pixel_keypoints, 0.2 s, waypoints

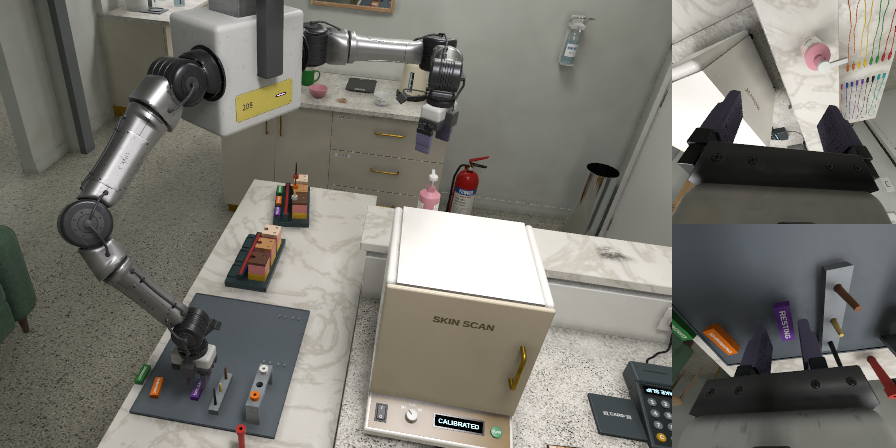R -346 383 1323, -7 83 56, 99 14 -9, 35. L 251 -214 1376, -7 83 56, 62 -41 68, 94. Base. Camera 1134, 7 -83 -56

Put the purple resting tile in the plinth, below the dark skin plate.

R358679502 B500500500
